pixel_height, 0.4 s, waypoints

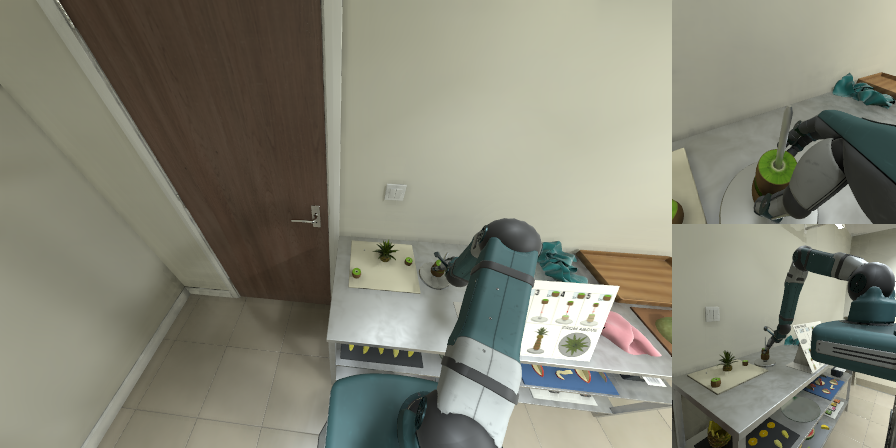R 468 829 581, -22 85 48, 91 0 42, 62, tips 15 8 125, 24 85 125, 6 85 126. Base. Camera 919, 0 70 71, 100 0 0

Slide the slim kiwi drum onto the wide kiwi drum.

R444264123500499500501t500500500i500501500m500501500 B500500501
